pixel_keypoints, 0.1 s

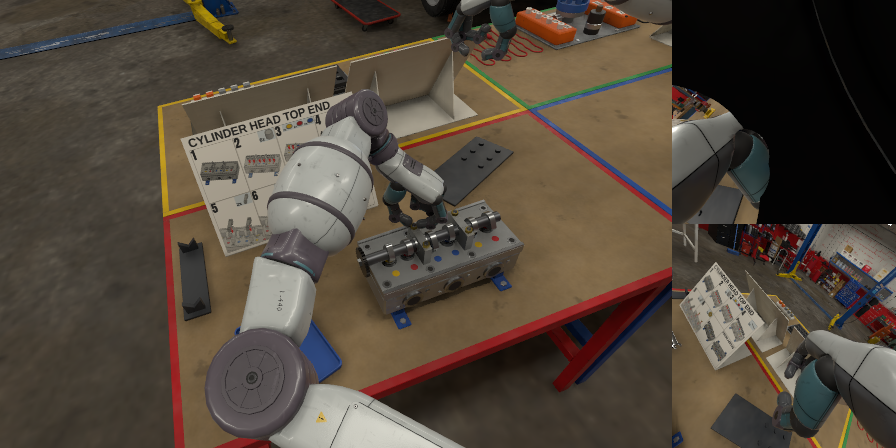R 291 -348 811, 10 67 73, -74 -45 51, 13, tips 24 35 134, 26 82 135, 9 55 92. L 161 0 793, 9 67 74, -96 -15 25, 0, tips 26 -44 134, 27 -71 136, 9 -56 79. Base. Camera 752, -9 -67 -73

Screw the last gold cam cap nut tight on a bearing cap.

R648156500646254498628247502t500500500i500501500m500500500 L581434502572499502582501501t502479488i504519489m500500500 B500500500
